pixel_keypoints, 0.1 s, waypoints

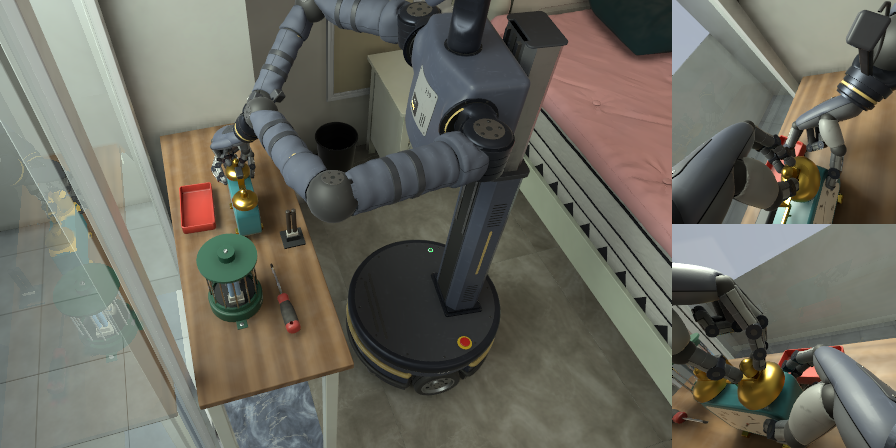R -254 -123 1455, 25 95 -19, -96 21 -19, 52, tips 15 13 124, 24 80 125, 7 80 125, -10 43 56, -22 42 51. L -249 -157 1394, -1 64 77, 90 34 -27, 13, tips 16 -32 125, 24 -60 126, 6 -60 125, -10 -41 57, -22 -41 51. Base. Camera 1124, 1 -64 -77

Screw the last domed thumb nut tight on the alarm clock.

R392364500412425499391431501t501530493i499487499m499485497r500500500l500500500 L393348500407403505391405495t500502500i499496499m500497500r500500500l500500500 B500500500
